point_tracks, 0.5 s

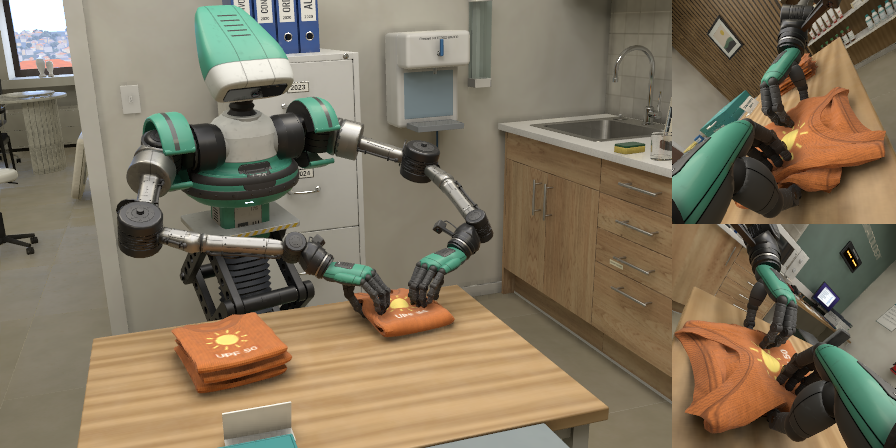R 83 186 1533, 41 89 17, 88 -34 -34, 31, tips 15 23 124, 21 68 125, 4 68 125, -12 67 122, -27 70 109. L 195 173 1568, -26 96 6, 74 16 65, 31, tips 15 -22 124, 21 -68 126, 4 -68 126, -12 -68 122, -28 -73 109. Base. Camera 641, -4 -96 -28
0: (350.4, 259.3, 1.513)
1: (362.5, 311.0, 1.541)
2: (383.1, 304.1, 1.524)
3: (0.015, 0.023, 0.124)
4: (0.021, 0.068, 0.125)
5: (0.004, 0.068, 0.125)
6: (-0.012, 0.067, 0.122)
7: (-0.027, 0.070, 0.109)
10: (435.7, 248.4, 1.562)
11: (428.8, 300.6, 1.585)
12: (413.8, 298.5, 1.552)
13: (0.015, -0.022, 0.124)
14: (0.021, -0.068, 0.126)
15: (0.004, -0.068, 0.126)
16: (-0.012, -0.068, 0.122)
17: (-0.028, -0.073, 0.109)
base: (0.000, 0.000, 0.000)

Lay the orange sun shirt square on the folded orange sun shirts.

0: (350.2, 261.7, 1.515)
1: (368.3, 311.6, 1.539)
2: (382.0, 306.1, 1.527)
3: (0.015, 0.031, 0.124)
4: (0.021, 0.059, 0.125)
5: (0.004, 0.058, 0.126)
6: (-0.012, 0.055, 0.122)
7: (-0.028, 0.060, 0.109)
10: (435.8, 251.2, 1.564)
11: (424.4, 303.0, 1.577)
12: (414.6, 300.8, 1.555)
13: (0.015, -0.030, 0.124)
14: (0.021, -0.058, 0.125)
15: (0.004, -0.057, 0.125)
16: (-0.012, -0.059, 0.122)
17: (-0.028, -0.063, 0.109)
